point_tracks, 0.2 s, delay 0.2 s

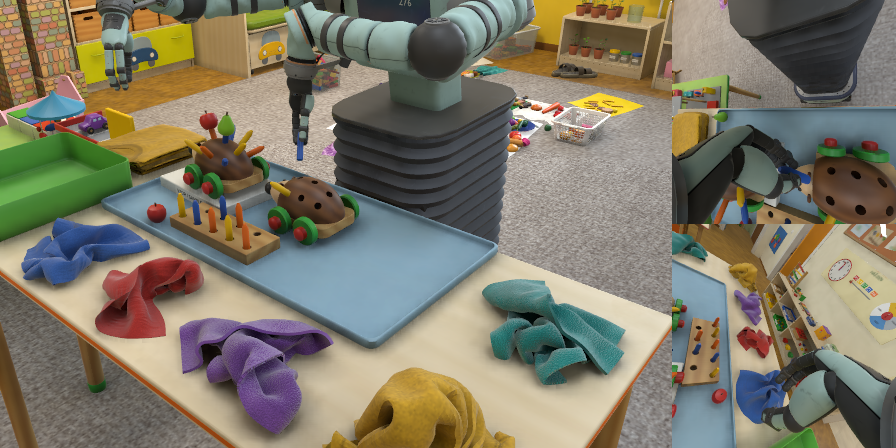R -381 -259 1210, 2 88 48, -2 48 -88, 32, tips 13 17 105, 20 61 105, 5 62 106. L -66 -164 1279, -2 98 -20, 21 -19 -96, 5, tips 13 -29 105, 20 -45 105, 6 -48 106. Base. Camera 609, -1 -88 -47
0: (111.6, 10.3, 1.153)
1: (127.6, 74.9, 1.233)
2: (119.0, 83.2, 1.187)
3: (0.013, 0.017, 0.105)
4: (0.020, 0.061, 0.105)
5: (0.005, 0.062, 0.106)
10: (302.2, 77.9, 1.303)
11: (301.3, 134.8, 1.267)
12: (299.3, 138.9, 1.291)
13: (0.013, -0.029, 0.105)
14: (0.020, -0.045, 0.105)
15: (0.006, -0.048, 0.106)
base: (0.000, 0.000, 0.000)

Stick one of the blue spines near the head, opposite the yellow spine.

0: (111.5, 10.5, 1.152)
1: (127.5, 75.1, 1.232)
2: (118.8, 83.4, 1.187)
10: (324.0, 94.8, 1.325)
11: (317.0, 148.3, 1.279)
12: (317.4, 152.6, 1.298)
13: (0.013, -0.033, 0.104)
14: (0.019, -0.044, 0.105)
15: (0.005, -0.045, 0.104)
